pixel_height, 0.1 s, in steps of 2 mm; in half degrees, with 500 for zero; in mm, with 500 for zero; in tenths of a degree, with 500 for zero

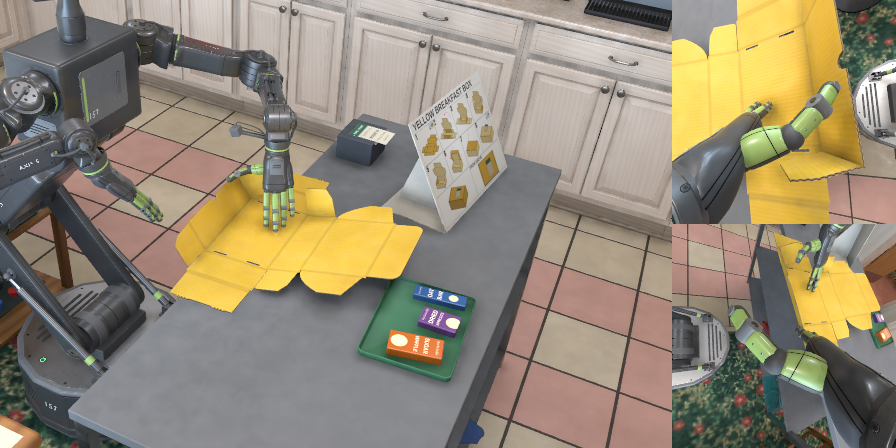R -418 1001 1375, -25 96 -10, 88 27 40, 91, tips 116 43 47, 27 145 96, 4 153 102, -18 145 97, -38 123 85. L -83 1087 1639, -6 87 49, -11 -50 86, 96, tips 116 -43 47, 27 -145 95, 5 -162 89, -17 -145 98, -38 -123 85. Base. Camera 1946, 5 58 81, 100 -8 0

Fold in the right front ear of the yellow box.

R111228452501505500499t500500501i500501497m500500501r500500500l501500500 L268193426506500502485t500500500i500500500m499511515r497503502l500499499
